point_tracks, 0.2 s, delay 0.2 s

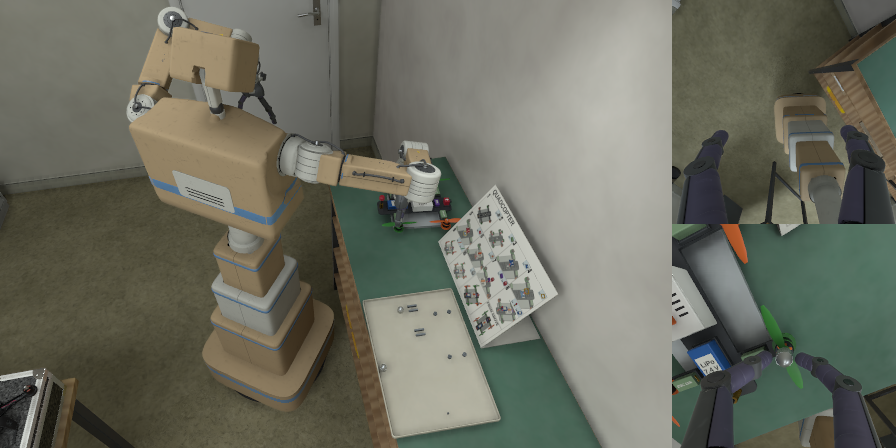R 229 -17 1621, 1 66 75, -34 71 -62, 26, tips 0 -22 146, 0 21 146. L -298 -406 1708, 1 66 75, 91 30 -28, 126, tips 0 75 146, 0 -74 147. Base. Camera 1293, -1 -66 -75
0: (402.4, 194.6, 1.530)
1: (400.7, 213.9, 1.635)
2: (397.4, 222.9, 1.606)
3: (0.000, -0.022, 0.146)
4: (0.000, 0.021, 0.146)
10: (250.9, 86.8, 1.618)
11: (272.7, 119.6, 1.688)
12: (239.2, 110.5, 1.728)
13: (0.000, 0.075, 0.146)
14: (0.000, -0.074, 0.147)
base: (0.000, 0.000, 0.000)

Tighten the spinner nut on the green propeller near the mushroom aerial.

0: (402.1, 194.9, 1.532)
1: (394.6, 214.9, 1.634)
2: (403.2, 222.4, 1.610)
3: (0.000, -0.021, 0.146)
10: (250.9, 86.8, 1.618)
11: (272.7, 119.6, 1.688)
12: (239.1, 110.5, 1.728)
